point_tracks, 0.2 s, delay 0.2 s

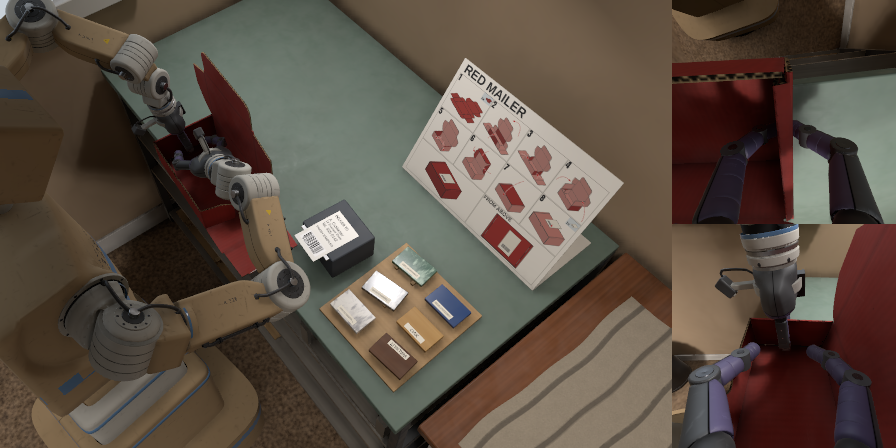R -321 -173 1437, -50 -37 78, 82 -48 31, 54, tips 0 -36 146, 0 35 147. L -364 -193 1546, 13 46 88, -56 -70 45, 2, tips 0 12 144, 0 -7 144. Base. Camera 1985, 0 -53 -84
0: (211.8, 162.3, 1.344)
1: (178.2, 154.0, 1.426)
2: (207.6, 139.5, 1.449)
3: (0.000, -0.036, 0.146)
4: (0.000, 0.035, 0.147)
10: (167.5, 113.6, 1.440)
11: (183.3, 140.6, 1.551)
12: (187.5, 146.5, 1.541)
13: (0.000, 0.012, 0.144)
14: (0.000, -0.007, 0.144)
base: (0.000, 0.000, 0.000)

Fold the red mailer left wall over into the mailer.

0: (194.0, 140.4, 1.385)
1: (162.8, 133.8, 1.468)
2: (192.3, 119.9, 1.491)
3: (0.000, -0.037, 0.146)
4: (0.000, 0.036, 0.147)
10: (167.2, 113.4, 1.441)
11: (183.3, 140.7, 1.551)
12: (187.0, 146.0, 1.542)
13: (0.000, -0.015, 0.128)
14: (0.000, 0.029, 0.118)
